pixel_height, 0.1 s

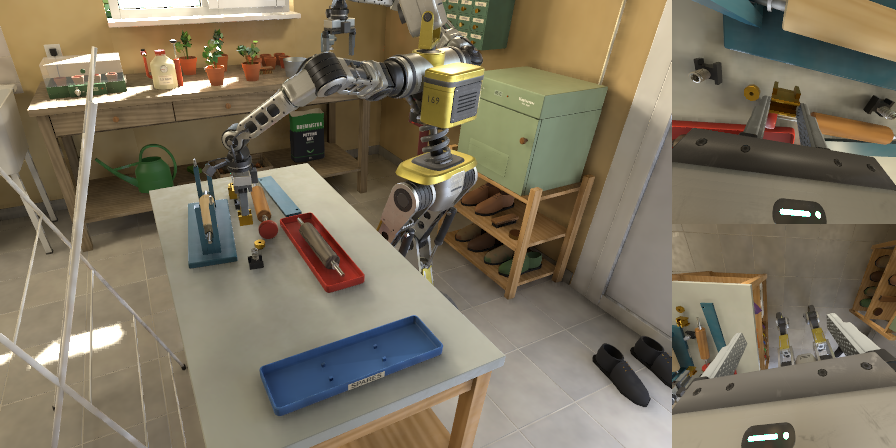R 12 308 1770, 0 100 0, 76 0 64, 110. L -262 612 1124, 0 100 0, -28 0 96, 37. Base. Camera 720, 0 51 86, 100 0 0

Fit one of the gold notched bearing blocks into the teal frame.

R338053412 L240191158500500500463 B500500500
